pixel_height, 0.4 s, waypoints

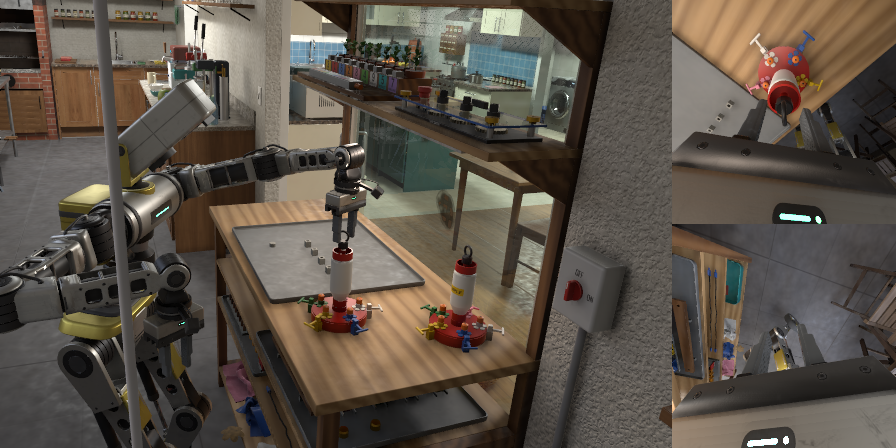R -289 695 1008, 0 100 0, -63 0 -78, 37. L 48 547 1402, -1 100 0, -64 0 -77, 47. Base. Camera 796, 2 35 94, 100 -5 0

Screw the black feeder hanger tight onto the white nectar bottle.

L343234249500469500453 B500500500
